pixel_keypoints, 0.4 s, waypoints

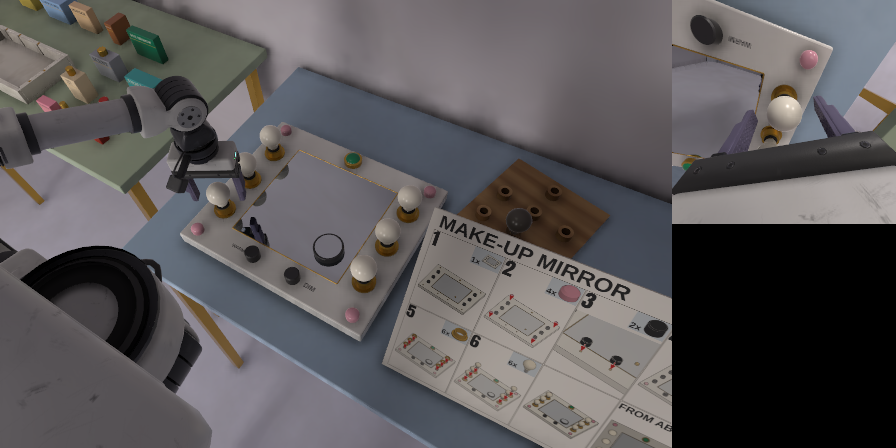R -224 -59 894, 5 55 84, -100 1 5, 80. Base. Camera 787, -6 -55 -83

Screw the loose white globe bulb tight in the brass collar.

R347342388 B500500500
